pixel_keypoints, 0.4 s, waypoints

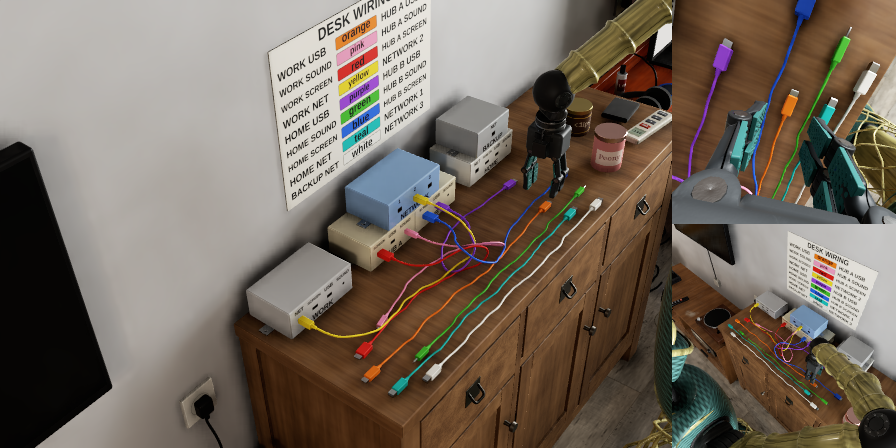R 465 -94 1901, 6 79 62, 81 32 -49, 50. Camera 1211, -6 -78 -62

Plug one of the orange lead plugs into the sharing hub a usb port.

R710378504696440500714449507
